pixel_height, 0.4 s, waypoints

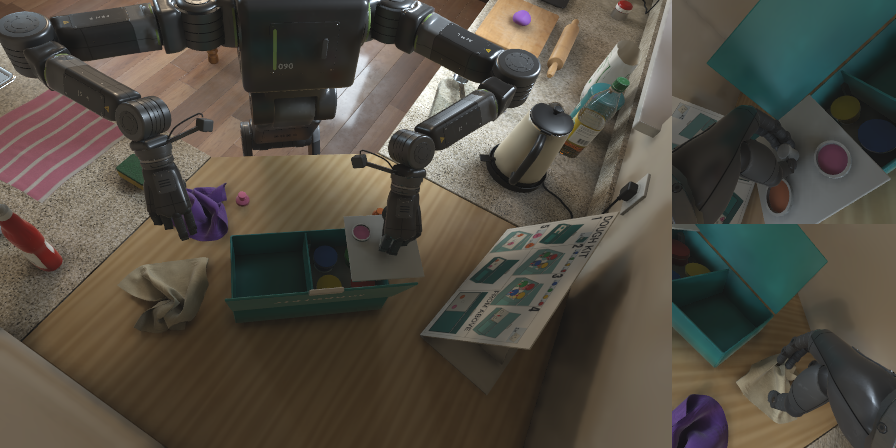R -217 805 484, 0 100 0, 39 0 -92, 40, tips 15 20 124, 24 74 125, 6 75 125, -10 40 66, -21 39 60. L 215 834 476, 0 100 0, 0 0 100, 9, tips 15 -32 124, 24 -57 126, 6 -54 125, -10 -43 56, -22 -42 51. Base. Camera 988, 10 85 52, 99 -12 0

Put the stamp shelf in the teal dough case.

R183220183500500500501t500500500i500500500m500500500r500500500l500500501 L356249151500499500491t503479493i497513495m499508496r500501500l500500500 B500500500
